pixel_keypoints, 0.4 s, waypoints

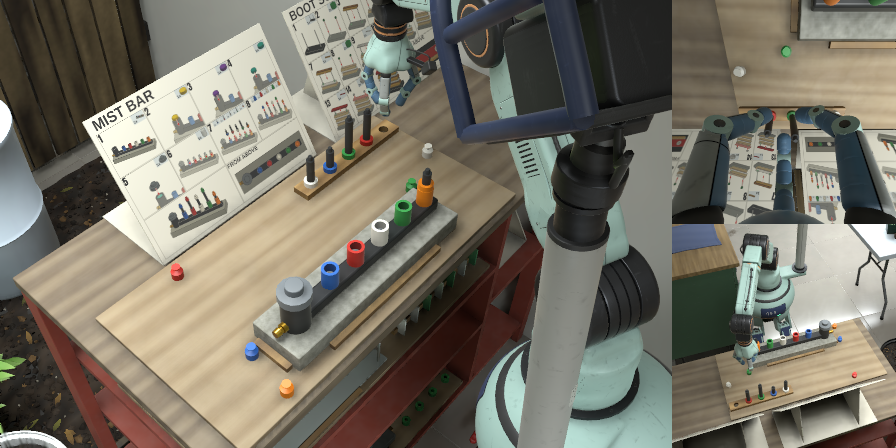R 100 -234 1439, 2 70 71, -95 23 -20, 31, tips 0 -24 146, 20 12 146, -20 12 146. Base. Camera 1082, 0 -68 -73

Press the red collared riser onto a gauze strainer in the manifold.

R532236563541307560520314561t500500500i500500500m500500500 B500500500
